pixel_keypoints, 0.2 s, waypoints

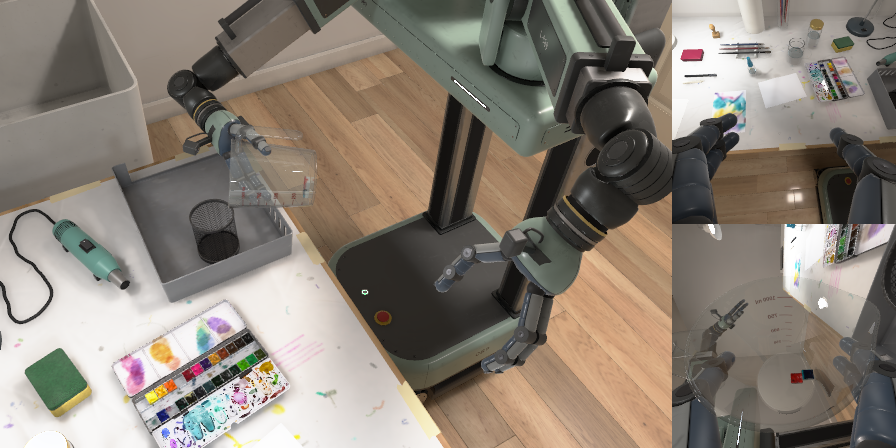R -131 -89 1043, 62 68 -39, -15 59 79, 113, tips 0 -64 147, 12 68 147, -12 64 147. L 159 112 698, -59 69 41, -38 -69 62, 101, tips 0 60 146, 12 -59 147, -12 -58 147. Camera 902, 0 -67 -74

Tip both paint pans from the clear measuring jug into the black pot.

R377367504409387501418454493t500512502i500487503m500489502 L708539499607581502662708497t500500500i500500500m500500500
